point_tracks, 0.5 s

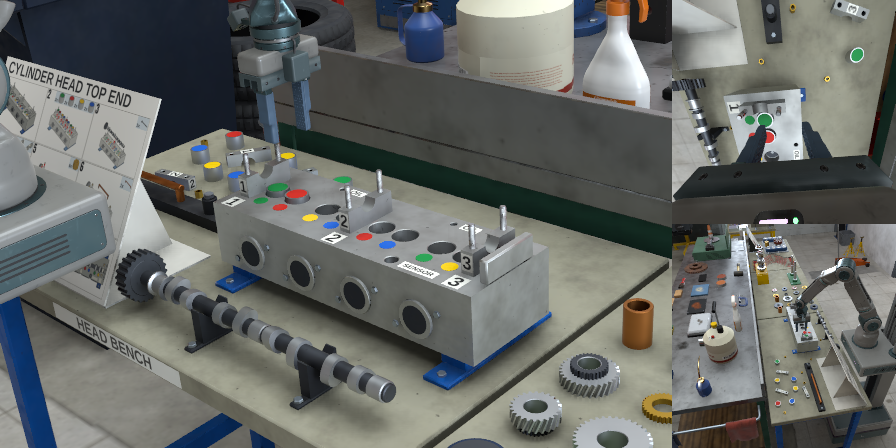R -69 -136 1496, 9 90 43, 70 -36 61, 50. Base. Camera 712, -9 -90 -43
0: (276.4, 44.0, 1.444)
1: (267.8, 134.3, 1.474)
2: (304.3, 118.9, 1.517)
base: (0.000, 0.000, 0.000)

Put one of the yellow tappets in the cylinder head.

0: (271.9, 25.8, 1.567)
1: (264.0, 109.5, 1.597)
2: (297.8, 95.9, 1.640)
